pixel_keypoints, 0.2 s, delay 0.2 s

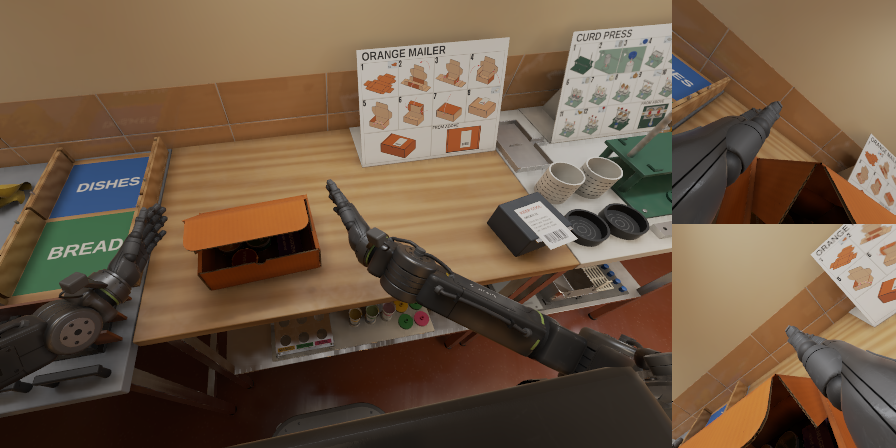R -46 -14 552, -98 -5 21, 17 -76 63, 26, tips 47 87 63, 23 122 80, 4 129 86, -15 122 81, -33 103 71. L -292 21 555, 87 -32 38, 49 67 -55, 25, tips 47 -87 62, 22 -120 81, 4 -129 86, -14 -122 82, -33 -103 71. Base. Head -10 54. Camera 624, 0 -59 -81

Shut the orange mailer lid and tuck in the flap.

R551478420482507459484475437t500500500i500500500m500500500r500500500l500500500 L246535482328540505327503493t500500500i500501501m500501500r499500500l500500500 B500500500
